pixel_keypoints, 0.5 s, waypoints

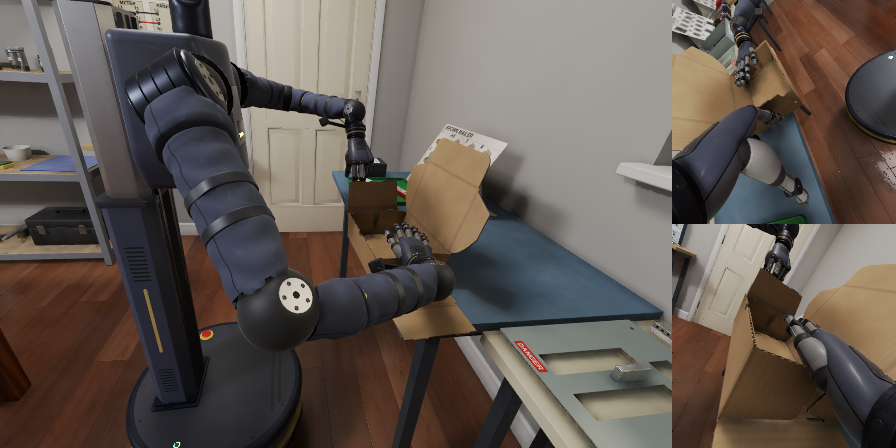R 151 100 776, -13 47 87, 15 -86 49, 29, tips 54 104 74, 27 143 97, 4 154 102, -18 145 97, -40 123 85. L 52 -136 1003, -9 84 54, -25 -55 80, 96, tips 15 13 123, 23 -106 124, 6 -106 125, -10 -40 66, -22 -39 60. Base. Camera 1182, 6 -90 -44

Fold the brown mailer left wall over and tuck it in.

R574542509557583509559551511t503499500i499500500m501499501r500499500l500500500 L521383500511425500521449500t500500500i500500501m500499501r500500501l501500500 B500500500
